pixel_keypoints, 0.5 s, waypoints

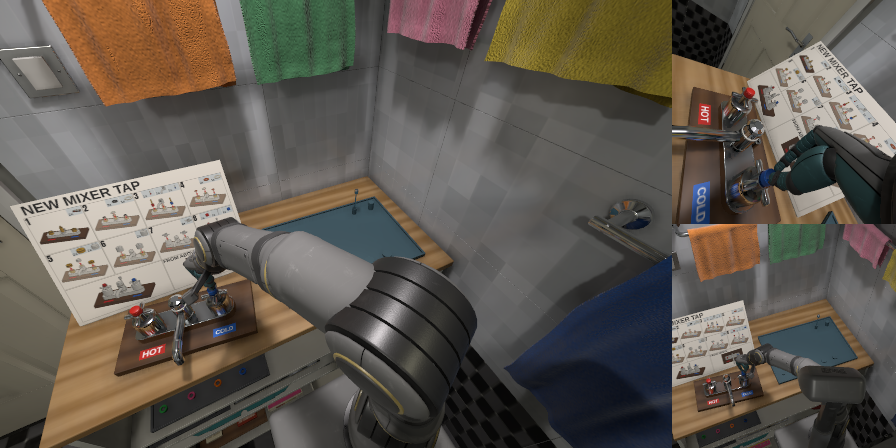R -273 131 575, -1 72 69, -84 -38 39, 0, tips 13 33 105, 13 48 106, 6 36 62. Base. Camera 623, 0 -72 -69

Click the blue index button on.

R354539514t501511497i502489497m500500498 B500500500
